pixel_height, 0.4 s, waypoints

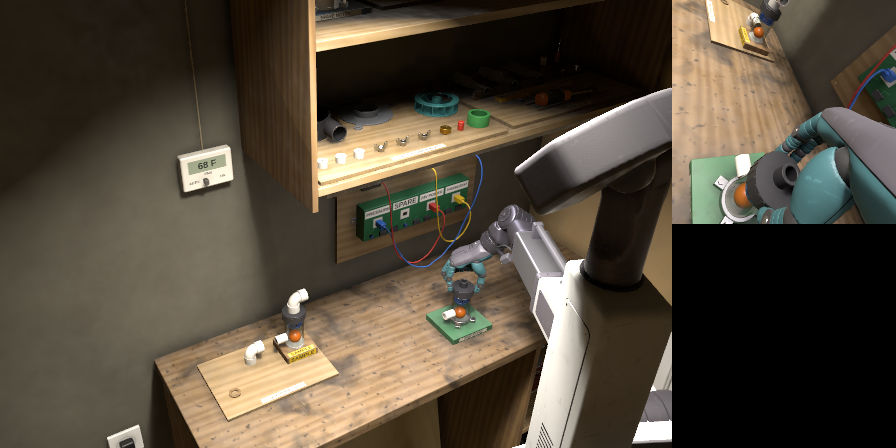R 326 1034 1361, 1 100 -1, -97 1 24, 50, tips 13 12 122, 24 77 123, 6 77 122, -9 30 73, -16 30 63. Base. Camera 1160, 0 53 85, 100 0 0

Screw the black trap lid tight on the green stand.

R461286125502606500485t504513498i499491499m500494499r500498494l501500496 B500500500
